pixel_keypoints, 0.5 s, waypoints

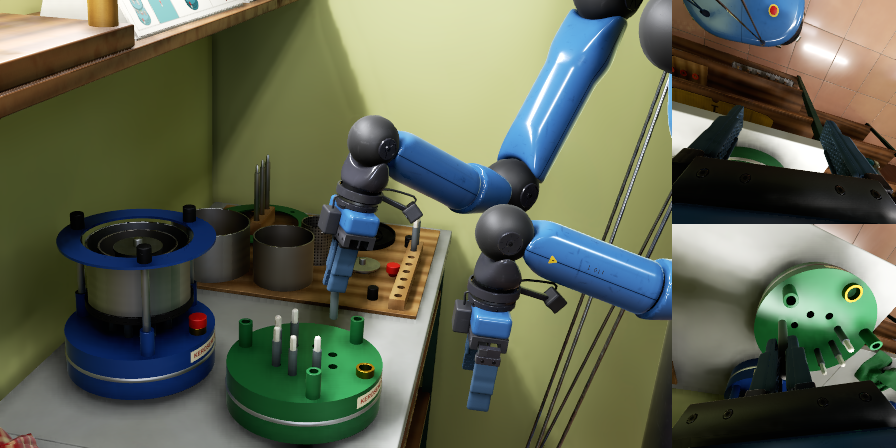R -1 87 1288, -25 92 30, 30 36 -88, 12. L 195 218 1180, -11 93 36, -8 35 -93, 94. Base. Camera 719, 5 -93 -36

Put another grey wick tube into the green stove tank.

R517521447495633440502642449 L653617500
